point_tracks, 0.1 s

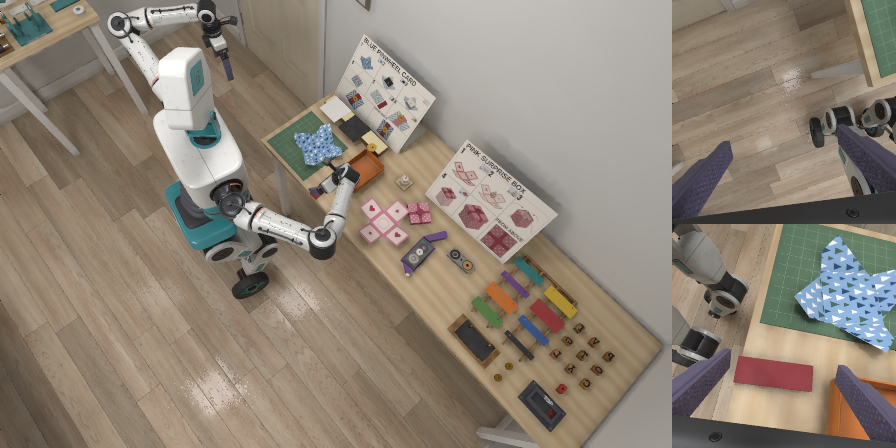R -47 -178 1764, -36 -5 93, 73 -64 25, 128. L -454 -640 1756, -1 40 92, 48 81 -35, 128. Base. Camera 1634, 4 -38 -93
0: (334.0, 177.6, 1.652)
1: (309.8, 190.4, 1.745)
2: (336.6, 168.0, 1.783)
10: (215.4, 41.2, 1.646)
11: (229.9, 77.1, 1.730)
12: (215.5, 52.2, 1.781)
base: (0.000, 0.000, 0.000)

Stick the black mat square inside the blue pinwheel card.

0: (331.1, 169.5, 1.653)
1: (314.7, 179.2, 1.763)
2: (334.6, 162.3, 1.776)
10: (222.6, 42.1, 1.672)
11: (235.3, 75.2, 1.752)
12: (227.7, 58.7, 1.802)
